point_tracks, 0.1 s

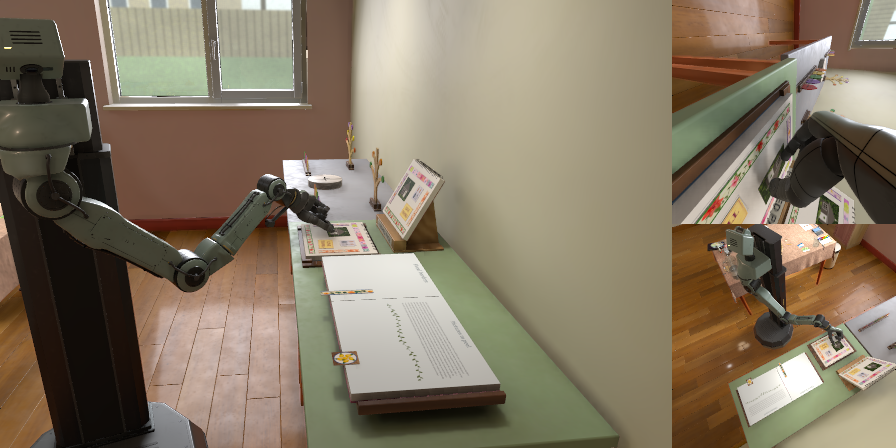R -23 10 1618, 81 56 16, -5 -21 98, 18, tips 20 32 149, 20 84 151, 8 53 89, -13 49 80. Base. Camera 559, 1 -94 -34
0: (298.2, 205.5, 1.599)
1: (328.3, 227.2, 1.600)
2: (327.9, 224.8, 1.637)
3: (0.020, 0.032, 0.149)
4: (0.020, 0.084, 0.151)
5: (0.008, 0.053, 0.089)
6: (-0.013, 0.049, 0.080)
base: (0.000, 0.000, 0.000)

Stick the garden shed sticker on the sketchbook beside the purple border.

0: (302.2, 207.5, 1.586)
1: (332.3, 229.5, 1.586)
2: (331.8, 227.1, 1.623)
3: (0.019, 0.032, 0.149)
4: (0.020, 0.082, 0.151)
